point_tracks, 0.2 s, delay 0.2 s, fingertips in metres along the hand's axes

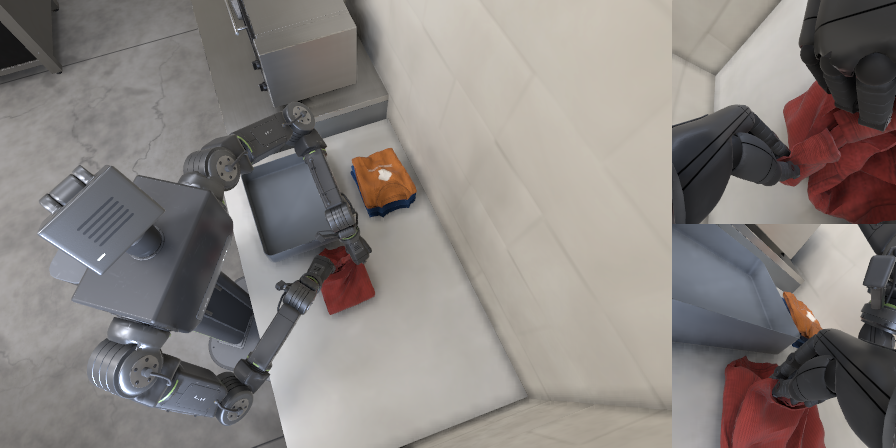R -43 138 1159, 16 21 96, 36 -92 14, 0, tips 11 36 105, 20 41 105, 3 43 107, -11 38 102, -23 40 92. L 61 103 1170, 4 21 98, -55 -81 20, 1, tips 12 -29 106, 14 -42 105, 2 -44 106, -11 -39 102, -23 -39 92. Base. Camera 1208, -5 -40 -92
0: (312.6, 262.8, 1.043)
1: (319.9, 270.1, 1.158)
2: (322.2, 264.1, 1.160)
3 thumb: (0.011, 0.036, 0.105)
4 index: (0.020, 0.041, 0.105)
5 middle: (0.003, 0.043, 0.107)
6 ring: (-0.011, 0.038, 0.102)
7 little: (-0.023, 0.040, 0.092)
10: (354.9, 250.5, 1.053)
11: (352.5, 253.1, 1.172)
12: (356.2, 258.6, 1.168)
13 thumb: (0.012, -0.029, 0.106)
14 index: (0.014, -0.042, 0.105)
15 middle: (0.002, -0.044, 0.106)
16 ring: (-0.011, -0.039, 0.102)
17 little: (-0.023, -0.039, 0.092)
base: (0.000, 0.000, 0.000)

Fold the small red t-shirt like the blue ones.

0: (310.3, 258.6, 1.079)
1: (318.3, 264.9, 1.194)
2: (320.6, 259.1, 1.196)
3 thumb: (0.015, 0.062, 0.093)
4 index: (0.016, 0.026, 0.097)
5 middle: (0.004, 0.033, 0.101)
10: (353.8, 247.2, 1.088)
11: (350.7, 248.4, 1.208)
12: (354.1, 253.5, 1.205)
13 thumb: (0.016, -0.058, 0.094)
14 index: (0.017, -0.029, 0.100)
15 middle: (0.004, -0.036, 0.102)
16 ring: (-0.011, -0.038, 0.102)
